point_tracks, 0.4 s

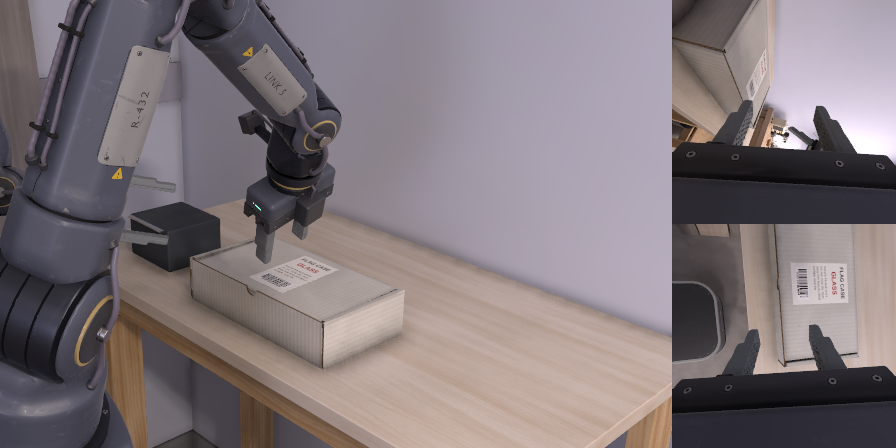R -71 22 1152, -15 65 74, 69 -47 55, 55. L -254 -16 1290, 98 14 17, 18 -96 -20, 68. Base. Camera 598, 2 -94 -35
0: (291.7, 176.8, 1.063)
1: (260.3, 253.7, 1.131)
2: (301.5, 226.4, 1.173)
10: (79.3, 200.4, 1.270)
11: (166.8, 183.2, 1.282)
12: (158.7, 241.1, 1.299)
base: (0.000, 0.000, 0.000)

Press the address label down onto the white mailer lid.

0: (296.1, 170.8, 1.030)
1: (255.1, 255.8, 1.090)
2: (312.6, 218.6, 1.146)
10: (76.7, 194.3, 1.272)
11: (164.7, 173.5, 1.282)
12: (155.4, 238.9, 1.302)
